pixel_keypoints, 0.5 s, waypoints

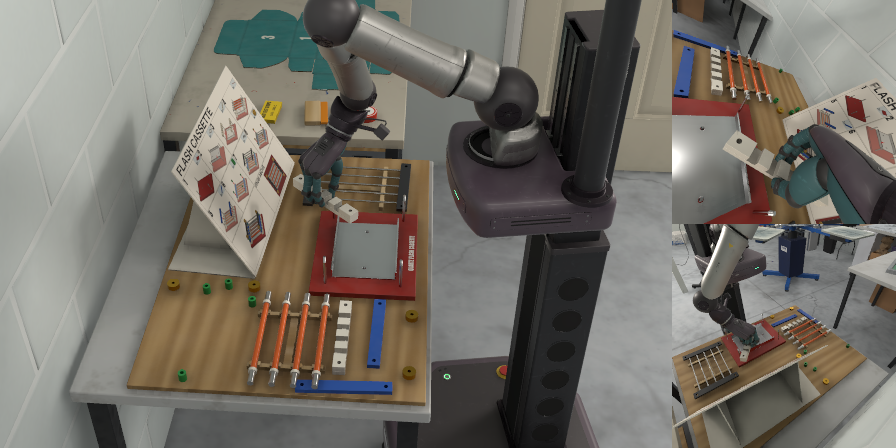R -25 -58 2011, 1 78 63, -74 43 -52, 19, tips 15 29 124, 23 62 125, 7 63 125, -10 43 56, -22 42 51. Base. Camera 1345, -1 -78 -63

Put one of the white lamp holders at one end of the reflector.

R526365509527429508524438509t502523492i498488496m499490496r500500500l501500500 B500500500
